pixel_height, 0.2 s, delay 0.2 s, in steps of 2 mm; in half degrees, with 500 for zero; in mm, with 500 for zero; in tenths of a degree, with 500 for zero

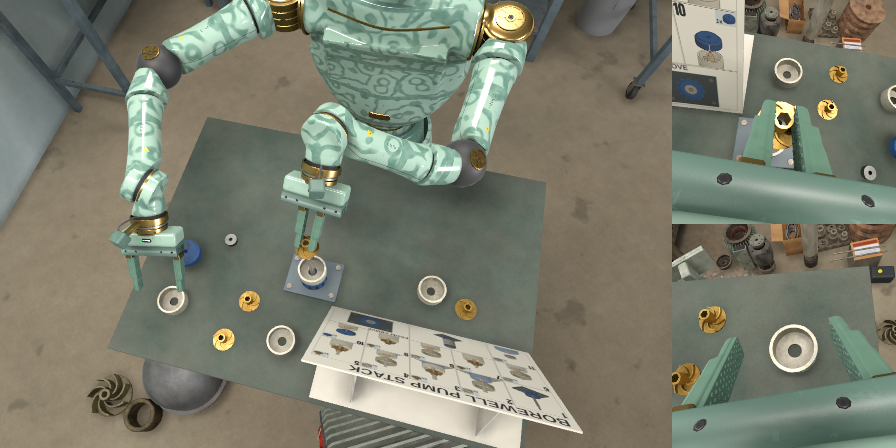R -392 900 262, -2 70 -72, -100 1 5, 78. L -82 787 306, -23 70 -68, -95 0 33, 16. Base. Camera 1821, -3 92 40, 100 3 0

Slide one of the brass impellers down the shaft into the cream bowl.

R159283460 L304244514500500500492 B500500500
